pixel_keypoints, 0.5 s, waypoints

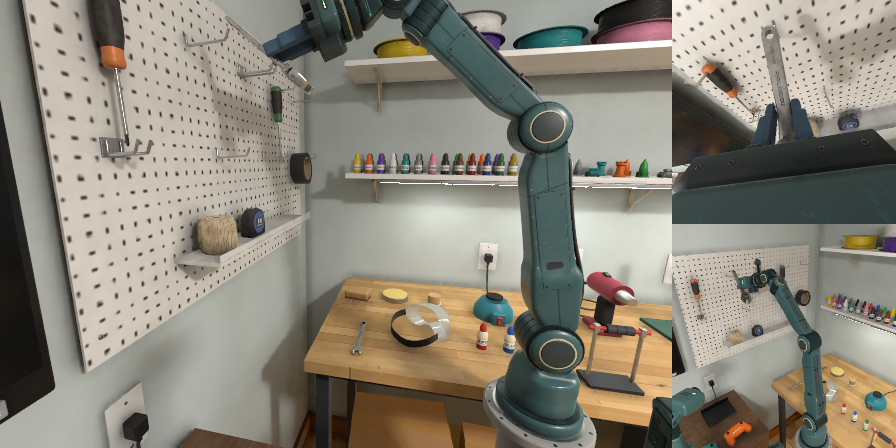R -106 -298 539, -93 32 19, 19 -4 98, 21. Camera 509, 1 -98 -20

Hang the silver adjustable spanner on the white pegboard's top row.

R477296544410292551415298512
